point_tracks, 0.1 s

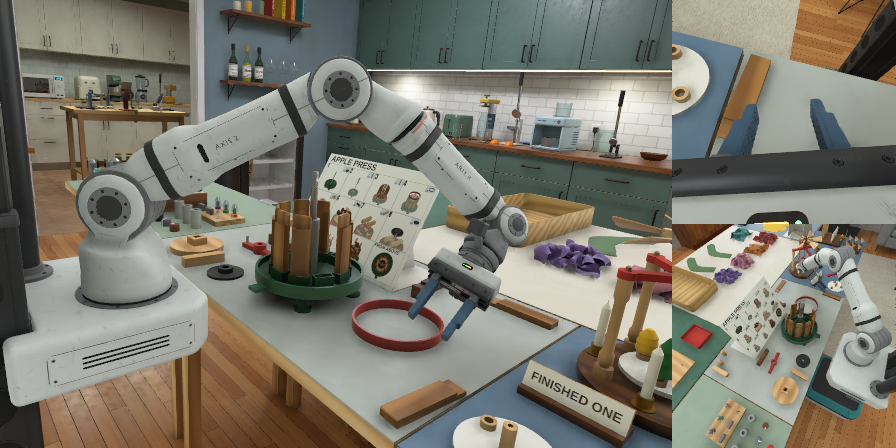R 152 156 733, -64 67 -37, -75 -44 49, 52. Base. Camera 428, 7 -96 -26
0: (469.9, 267.2, 0.777)
1: (449.6, 332.9, 0.715)
2: (411.3, 308.4, 0.750)
base: (0.000, 0.000, 0.000)

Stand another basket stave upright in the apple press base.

0: (483.2, 283.4, 0.733)
1: (458.8, 352.8, 0.671)
2: (420.4, 329.4, 0.720)
